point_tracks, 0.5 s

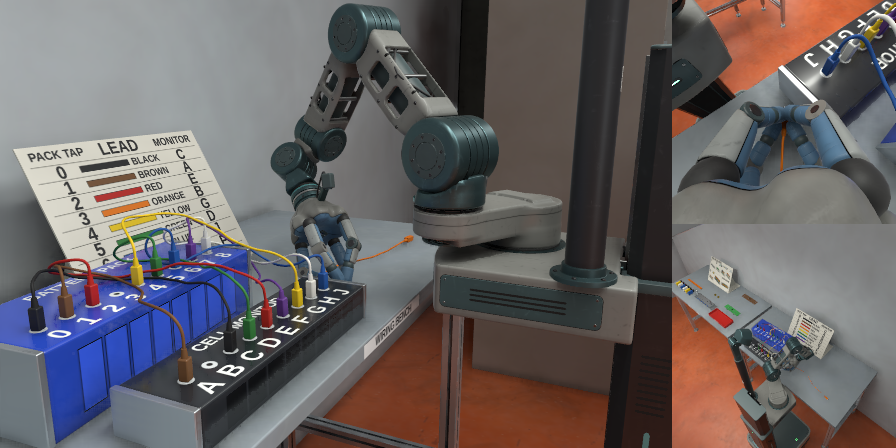R 7 91 1002, 33 78 -54, -82 52 24, 5, tips 0 -7 156, 10 0 157, 0 17 154, -17 0 155. Base. Camera 360, -1 -97 -23
0: (316.5, 221.7, 1.066)
1: (345.4, 273.4, 0.999)
2: (333.1, 280.8, 1.005)
3: (0.000, -0.007, 0.156)
4: (0.010, 0.000, 0.157)
5: (0.000, 0.017, 0.154)
6: (-0.017, 0.000, 0.155)
base: (0.000, 0.000, 0.000)

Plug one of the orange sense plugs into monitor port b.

0: (316.7, 216.7, 1.064)
1: (344.5, 268.8, 0.998)
2: (334.7, 274.7, 1.002)
3: (0.000, 0.014, 0.142)
4: (-0.023, 0.000, 0.133)
5: (0.000, -0.009, 0.138)
6: (0.010, 0.000, 0.137)
